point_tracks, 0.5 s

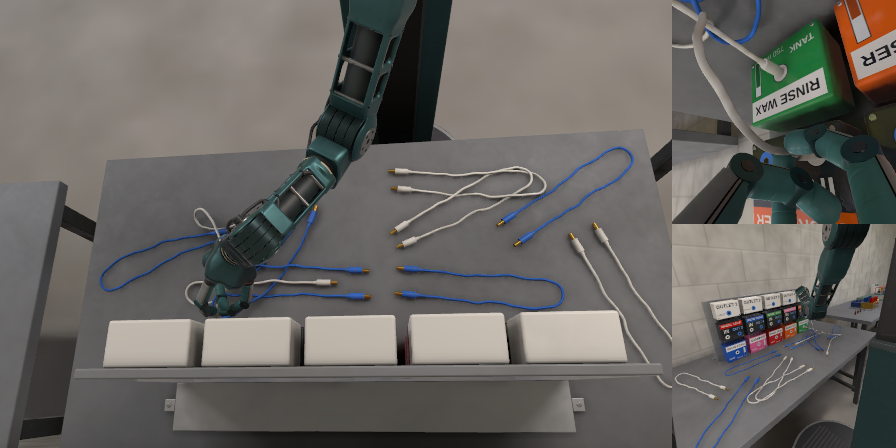R -224 160 906, -34 78 52, 34 62 -71, 15, tips 0 29 106, 8 5 148, -8 5 147. Base. Camera 1799, -11 -32 -94
0: (230.3, 260.4, 0.843)
1: (214.4, 300.7, 0.918)
2: (217.6, 314.7, 0.893)
3: (0.000, 0.029, 0.106)
4: (0.008, 0.005, 0.148)
5: (-0.008, 0.005, 0.147)
base: (0.000, 0.000, 0.000)

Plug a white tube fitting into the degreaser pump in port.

0: (229.7, 273.1, 0.835)
1: (213.5, 311.8, 0.912)
2: (217.1, 328.3, 0.884)
4: (-0.011, -0.006, 0.131)
5: (0.013, -0.008, 0.129)
base: (0.000, 0.000, -0.002)
